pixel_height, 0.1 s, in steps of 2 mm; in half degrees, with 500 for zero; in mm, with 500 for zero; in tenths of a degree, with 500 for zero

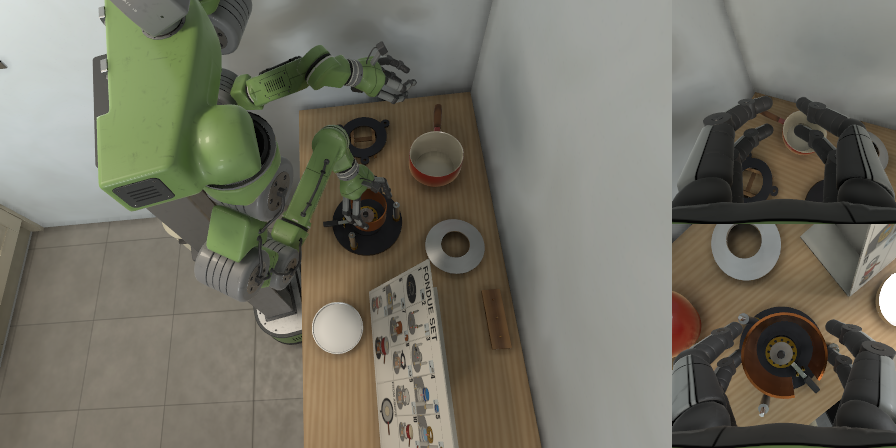R -31 1117 519, 33 91 -25, -59 -1 -80, 92, tips 18 -54 146, 18 54 146, -18 56 146, -18 -56 146. L 65 921 773, 77 58 26, 32 0 -95, 26, tips 18 21 147, 18 -21 147, -18 -21 146, -18 21 146. Base. Camera 2040, -11 91 39, 99 11 0

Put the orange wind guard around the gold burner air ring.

R369209440501487501500t500500500i500500500m500473500r500527500 L403081560500500500501i500499500m500500500r500500500 B500500500
